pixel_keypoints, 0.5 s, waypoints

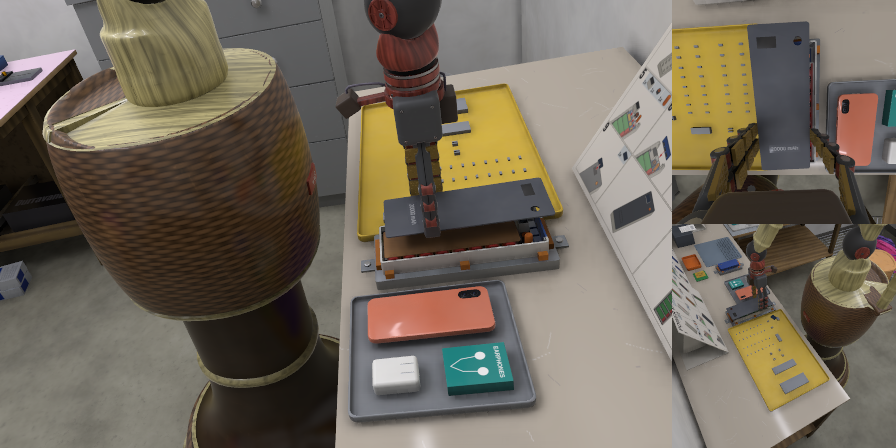R 125 -28 808, 20 76 62, -3 64 -77, 81. Camera 1314, -19 -79 -58

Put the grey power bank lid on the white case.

R575387500582467497588533504
